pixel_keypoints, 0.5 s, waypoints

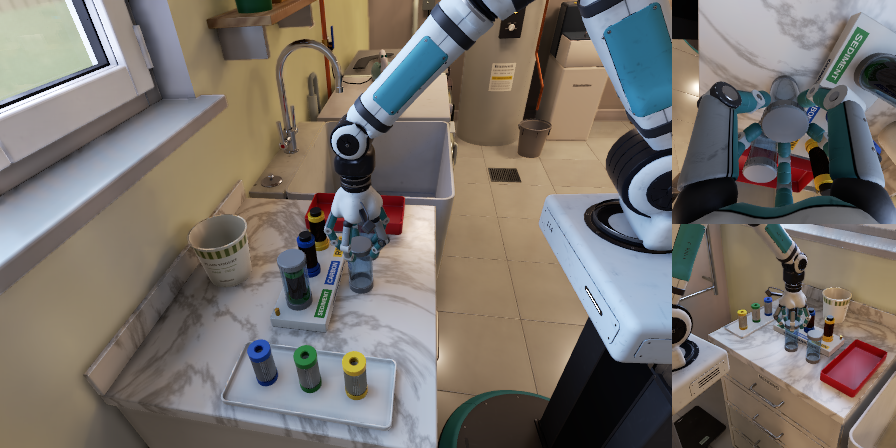R 51 46 829, 8 81 58, -72 -36 60, 61, tips 0 -39 146, 36 -11 146, 22 31 146, -22 31 146, -36 -12 146. Base. Camera 650, -8 -81 -59

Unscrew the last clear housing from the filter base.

R505426438518523422500484463t500491501i509497500m506508500r494508500l490497500 B500500500
